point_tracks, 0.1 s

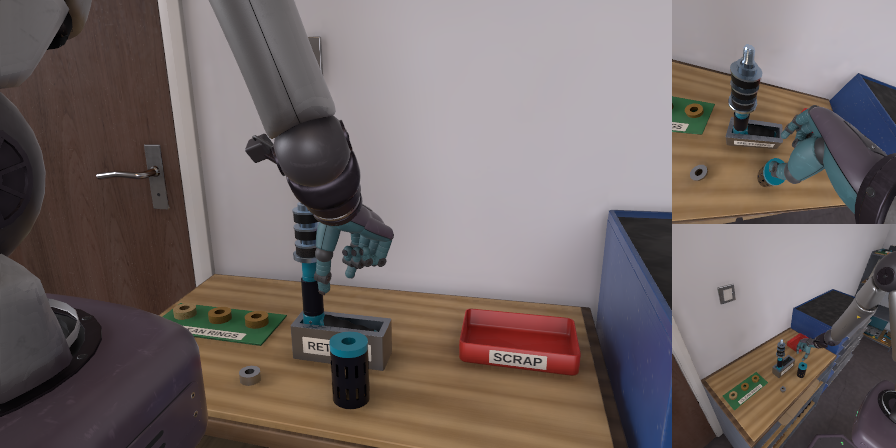R 5 70 720, -15 88 45, 62 -27 74, 26, tips 15 17 125, 15 73 125, 6 43 74, -10 40 66, -21 39 59. Base. Camera 466, -5 -95 -30
0: (353.1, 194.2, 0.666)
1: (327.7, 281.0, 0.703)
2: (349.0, 269.3, 0.737)
3: (0.015, 0.017, 0.125)
4: (0.015, 0.073, 0.125)
5: (0.006, 0.043, 0.074)
6: (-0.010, 0.040, 0.066)
7: (-0.021, 0.039, 0.059)
base: (0.000, 0.000, 0.000)

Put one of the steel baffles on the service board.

0: (340.7, 147.7, 0.673)
1: (315.5, 231.9, 0.721)
2: (336.6, 224.6, 0.746)
3: (0.015, 0.024, 0.124)
4: (0.015, 0.068, 0.124)
5: (0.006, 0.043, 0.073)
6: (-0.010, 0.040, 0.065)
